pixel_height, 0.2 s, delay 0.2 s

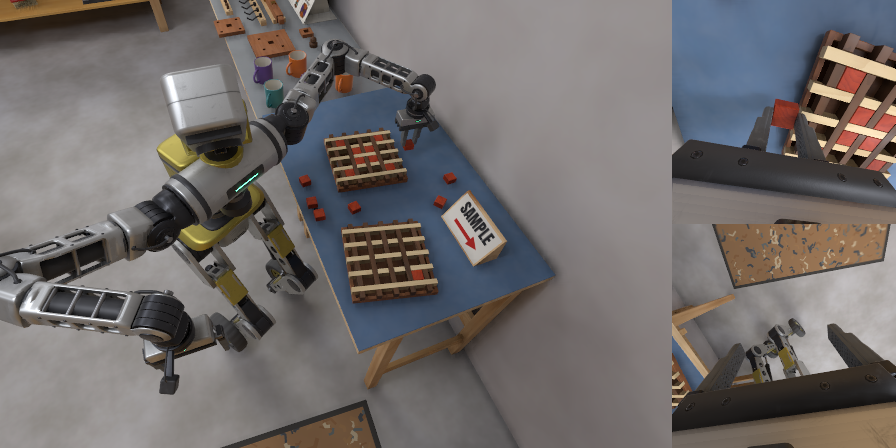R -255 792 216, 0 100 0, -94 0 -35, 110. L 274 904 954, 0 100 0, -96 0 -27, 30. Base. Camera 983, 3 83 56, 100 -3 0

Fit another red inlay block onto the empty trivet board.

R194353192 L406162081499504500490 B500500500
